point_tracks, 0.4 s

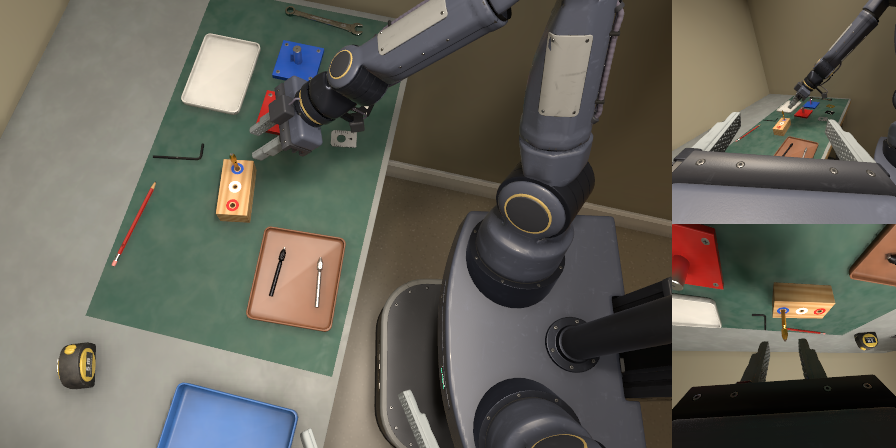R -128 -138 882, -72 32 62, 14 94 -32, 37. L 27 215 572, -36 -86 37, 91 -23 36, 110. Camera 919, 0 -33 -95
0: (307.8, 108.2, 0.808)
1: (257.2, 125.9, 0.891)
2: (260.3, 155.7, 0.873)
10: (404.2, 539.2, 0.527)
11: (410.4, 399.7, 0.595)
12: (304.1, 442.7, 0.549)

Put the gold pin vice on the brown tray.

0: (302.9, 111.7, 0.811)
1: (254.1, 128.6, 0.896)
2: (256.7, 158.4, 0.878)
10: (404.1, 539.2, 0.528)
11: (410.4, 399.7, 0.595)
12: (304.1, 442.6, 0.549)
